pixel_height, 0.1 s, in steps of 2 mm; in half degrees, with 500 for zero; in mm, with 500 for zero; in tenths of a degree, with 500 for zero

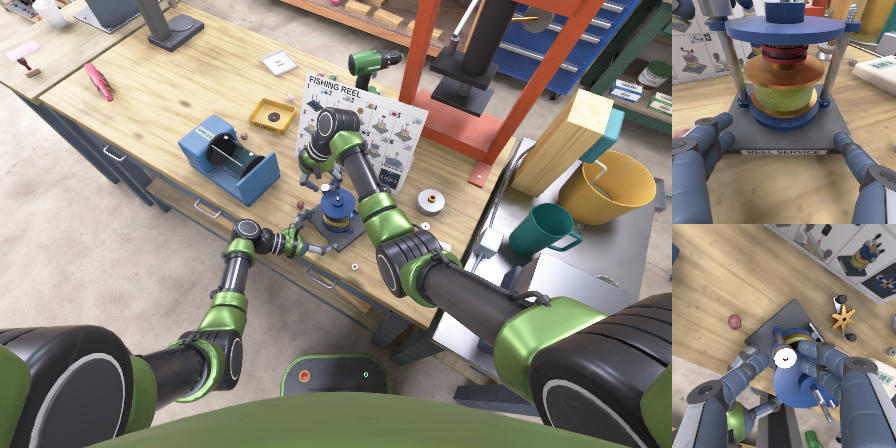R -34 761 518, 14 99 2, 98 -14 12, 31, tips 0 -25 145, 12 24 147, -12 24 147. L -44 868 432, 68 45 58, 62 8 -78, 109, tips 0 64 145, 12 -63 147, -12 -62 146. Base. Camera 1802, 0 89 46, 100 0 0

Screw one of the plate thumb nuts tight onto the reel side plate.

R323185520500499500499t500500500i500500500m500500500 L320231461499500503500t500500500i500501500m500499500 B500500500
